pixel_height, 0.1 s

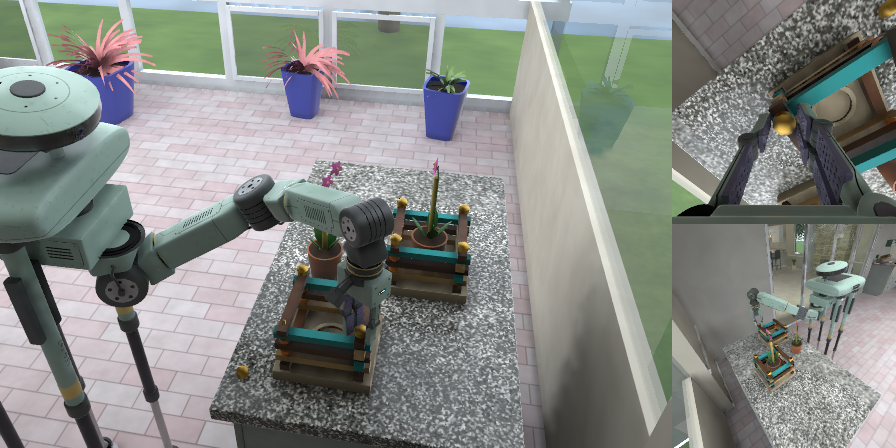R 50 809 774, 0 100 0, -71 0 71, 31. Base. Camera 967, 0 59 81, 100 0 0

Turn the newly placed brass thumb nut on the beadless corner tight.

R361327159500446500500 B500500500
